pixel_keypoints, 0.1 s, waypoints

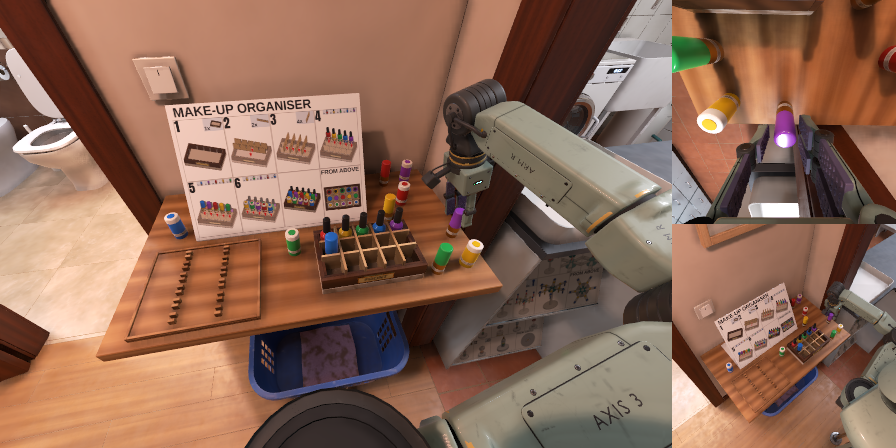R 283 -25 605, 25 66 71, -19 -68 70, 37. Base. Camera 476, 0 -72 -70

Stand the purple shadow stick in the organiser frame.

R627422505627491517618476493 B500500500
